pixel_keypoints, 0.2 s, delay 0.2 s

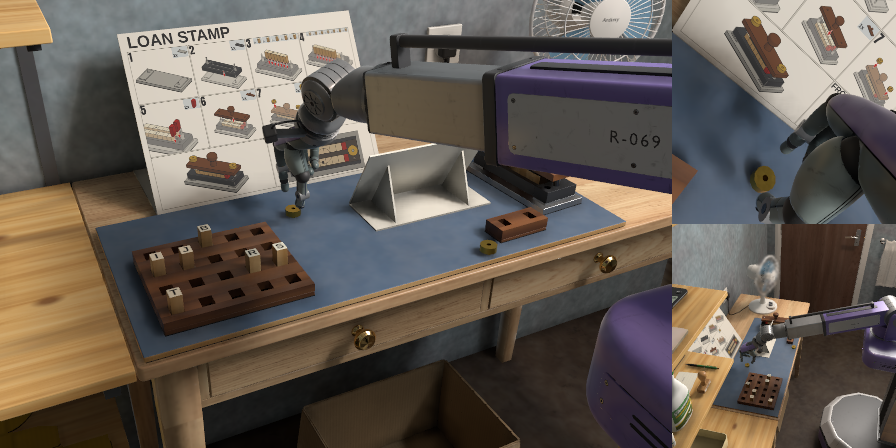R -70 -51 1111, -1 87 50, -44 -45 78, 24, tips 15 18 122, 15 77 123, 6 36 87, -9 31 78, -18 32 70. Base. Camera 566, 1 -87 -50

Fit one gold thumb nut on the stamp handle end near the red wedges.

R455360508460471510453456506t500505500i500496500m500500500r500500499l500500500
